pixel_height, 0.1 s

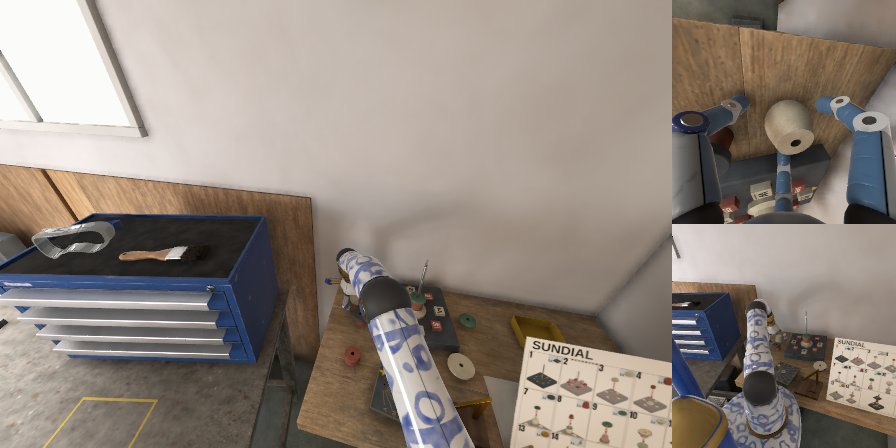R 78 743 639, 16 96 22, 58 -27 77, 84, tips 0 -52 147, 42 25 147, -43 25 147. Base. Camera 772, 0 53 85, 100 0 0

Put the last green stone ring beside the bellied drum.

R355295039500500500498t500503500i500500500m500500500 B500500500
